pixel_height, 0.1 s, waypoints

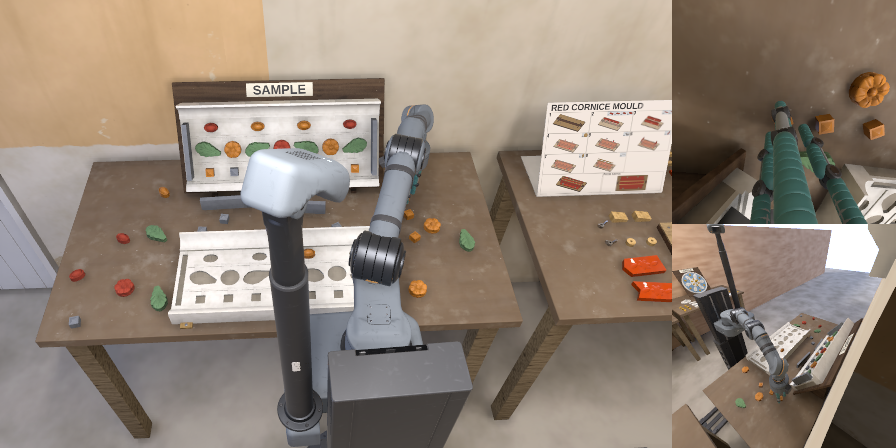R 242 1277 1207, 0 100 -1, 86 0 -51, 41. Base. Camera 1314, 1 76 64, 100 -2 0

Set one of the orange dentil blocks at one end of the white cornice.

R404195025501499500500 B500500500
